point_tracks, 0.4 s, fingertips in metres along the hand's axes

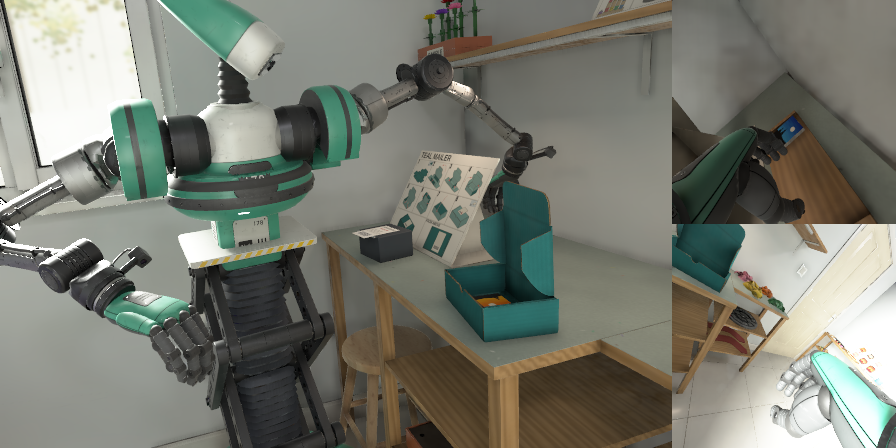R -196 200 670, 38 92 11, 87 -31 -39, 20, tips 15 29 124, 21 64 125, 4 64 125, -13 65 122, -27 67 110. L 508 -40 1458, 9 97 22, 26 19 -95, 63, tips 15 -8 125, 21 -86 126, 4 -85 125, -12 -86 121, -28 -88 109. Base. Camera 422, -9 -97 -23
0: (155.5, 289.8, 0.657)
1: (181.3, 371.7, 0.677)
2: (203.1, 366.0, 0.662)
3 thumb: (0.015, 0.029, 0.124)
4 index: (0.021, 0.064, 0.125)
5 middle: (0.004, 0.064, 0.125)
6 ring: (-0.013, 0.065, 0.122)
7 little: (-0.027, 0.067, 0.110)
10: (504.4, 169.5, 1.432)
11: (513.3, 211.8, 1.419)
12: (497.0, 207.3, 1.497)
13 thumb: (0.015, -0.008, 0.125)
14 index: (0.021, -0.086, 0.126)
15 middle: (0.004, -0.085, 0.125)
16 ring: (-0.012, -0.086, 0.121)
17 little: (-0.028, -0.088, 0.109)
base: (0.000, 0.000, 0.000)

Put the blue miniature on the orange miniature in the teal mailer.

0: (155.4, 289.9, 0.656)
1: (181.1, 371.8, 0.677)
2: (203.0, 366.2, 0.662)
4 index: (0.021, 0.064, 0.126)
10: (488.7, 171.0, 1.526)
11: (497.6, 210.5, 1.514)
12: (481.7, 206.5, 1.591)
